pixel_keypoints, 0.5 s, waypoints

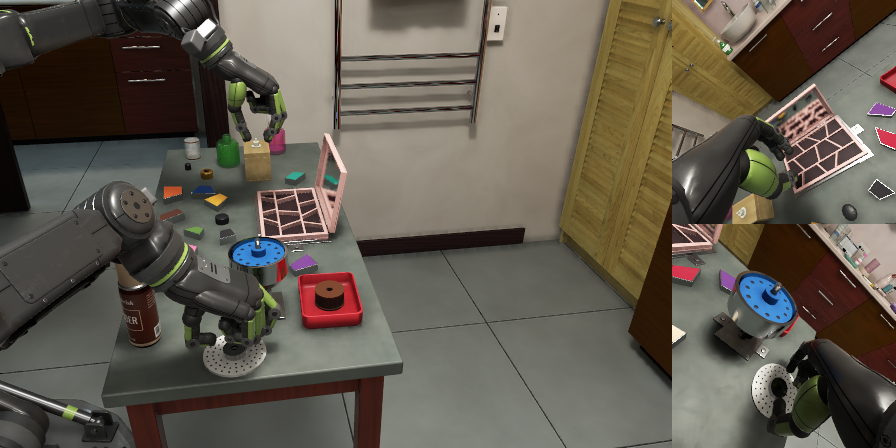R -127 149 694, 0 88 48, 97 -12 21, 24, tips 17 20 107, 16 74 108, 7 43 74, -10 41 66, -22 39 60. L -135 -155 958, -1 88 48, -99 7 -15, 20, tips 15 -29 125, 24 -64 126, 6 -64 125, -10 -40 66, -21 -39 60. Base. Camera 482, 1 -88 -48

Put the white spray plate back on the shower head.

R389579514385701514412694511t500506500i500495500m500500500r500500500l500500500 L417258500412365500432363500t500500499i500500499m500500500r500499500l501500500 B500500500
